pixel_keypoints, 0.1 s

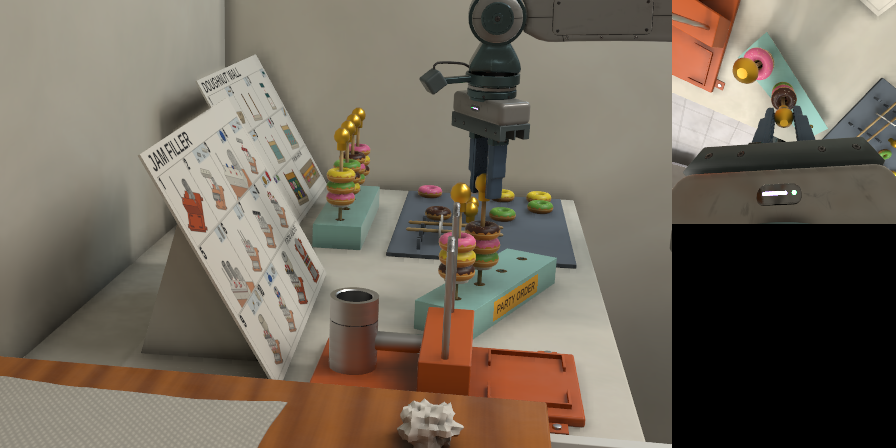R 199 -50 1348, -2 96 29, -45 -27 85, 26. Base. Camera 485, 2 -96 -27

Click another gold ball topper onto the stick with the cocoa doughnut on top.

R653310500661452495635436505 B500500500
